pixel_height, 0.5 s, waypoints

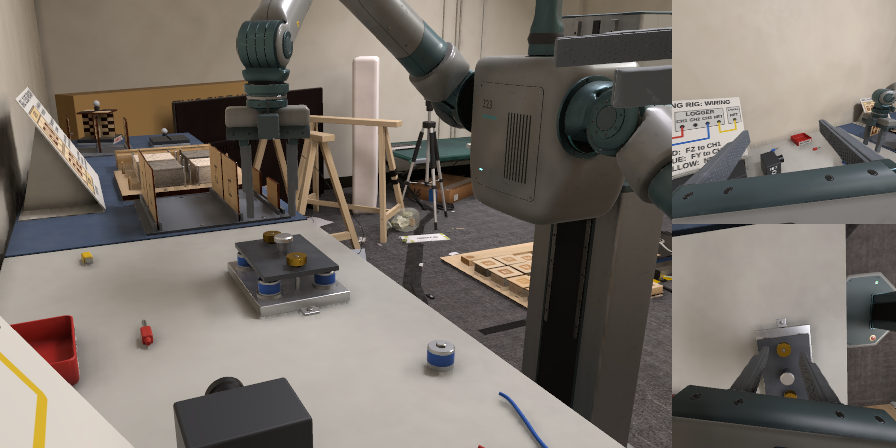R -108 259 945, 0 100 0, 99 0 13, 56. L 200 19 471, -100 7 6, 5 -15 99, 128. Base. Camera 371, 0 29 96, 100 1 0

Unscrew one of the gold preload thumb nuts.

R271211106500500500500 L596066353500500500500 B500500500
